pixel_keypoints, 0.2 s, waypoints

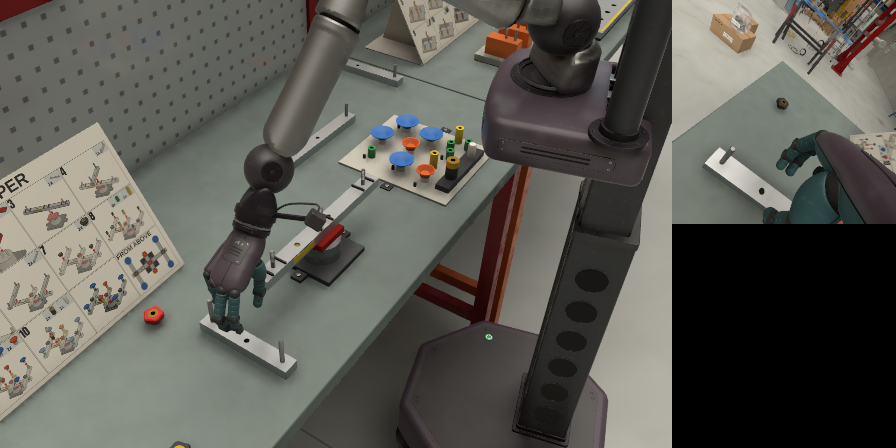R -144 142 1105, 2 75 66, -52 57 -64, 44, tips 15 17 124, 23 76 125, 7 77 125, -10 40 66, -21 39 60. Base. Camera 909, 0 -76 -65

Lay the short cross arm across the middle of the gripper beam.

R402583521423639520395680519t500500500i500500500m500500500r500500500l500499500 B500500500
